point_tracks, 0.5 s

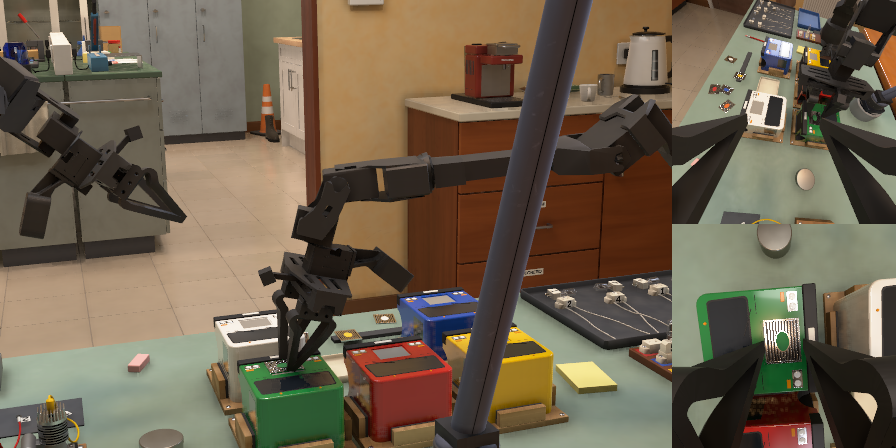R -50 151 1031, -25 95 17, -28 -24 93, 35. L -196 -12 1053, 74 58 35, 36 9 -93, 66. Camera 494, -2 -97 -25
0: (316.7, 255.5, 1.011)
1: (297.0, 363.9, 1.006)
2: (285.6, 345.7, 1.057)
10: (81.7, 151.1, 1.012)
11: (174.8, 215.9, 1.013)
12: (161.0, 210.0, 1.093)

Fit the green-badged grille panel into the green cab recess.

0: (316.4, 247.6, 1.007)
1: (297.7, 357.4, 0.999)
2: (285.0, 338.0, 1.055)
10: (81.6, 151.2, 1.012)
11: (174.8, 215.9, 1.013)
12: (160.9, 210.1, 1.093)
